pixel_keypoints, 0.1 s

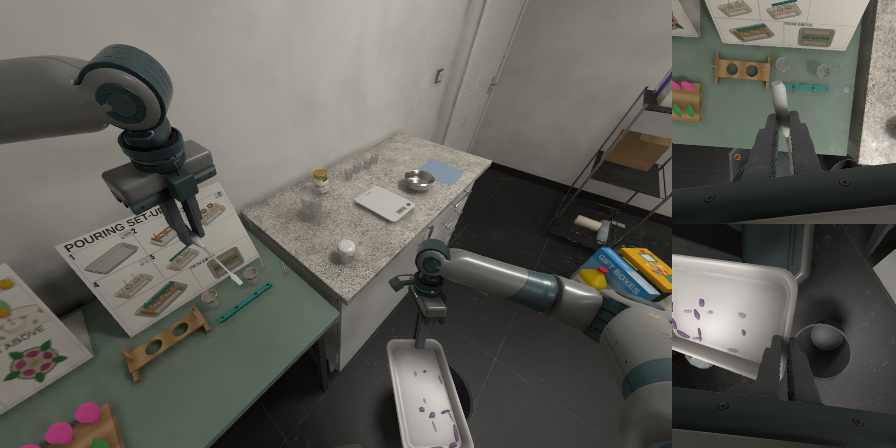R 224 317 657, 0 93 37, -1 -37 93, 9. L -274 19 460, -18 66 73, 53 -56 63, 15. Base. Head -6 41. Camera 1548, 0 -75 -66

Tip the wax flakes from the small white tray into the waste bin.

R585626525580682530578673517 L343459541365522523356531544
